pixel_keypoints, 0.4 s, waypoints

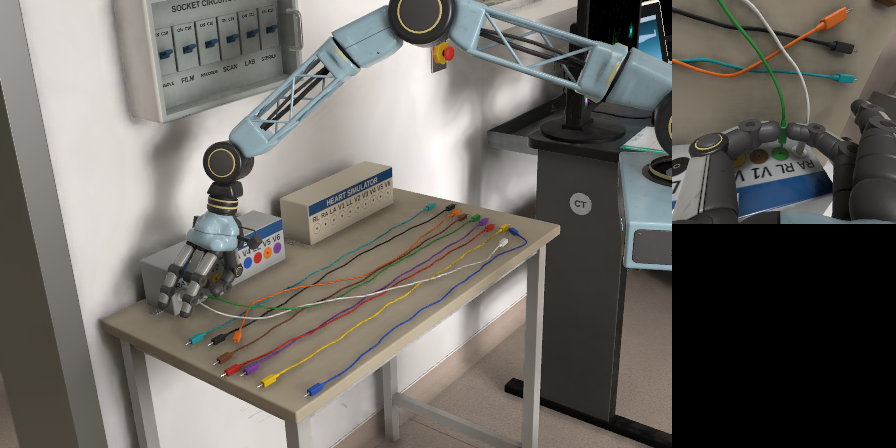R -255 145 1682, -17 97 20, -56 7 -83, 4, tips 0 -15 158, 30 96 176, 0 12 160, -30 94 176. Base. Camera 799, -6 -92 -38

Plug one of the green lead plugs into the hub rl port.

R382520501376605500370606503t500507497i500496502m500490495r500500501 B500500500
